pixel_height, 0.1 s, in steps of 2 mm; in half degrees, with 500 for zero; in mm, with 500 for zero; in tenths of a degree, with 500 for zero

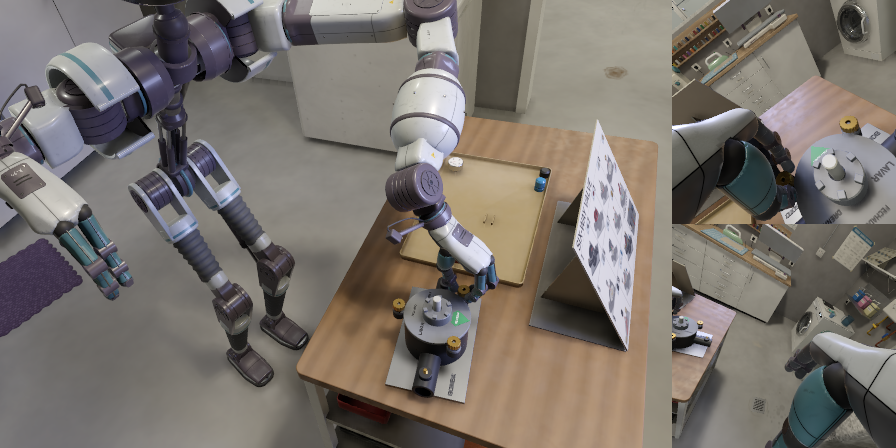R -408 502 491, 0 100 0, 77 0 -64, 119, tips 21 -14 152, 30 130 154, 6 130 155. L 160 875 679, 0 100 1, -87 -1 49, 16, tips 22 -39 153, 34 -76 154, 8 -76 153. Base. Camera 1795, -8 69 72, 99 12 0

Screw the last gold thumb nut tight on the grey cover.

R089257647500500500500 L463287460499546500485t500488497i499507498m500504498 B500500500
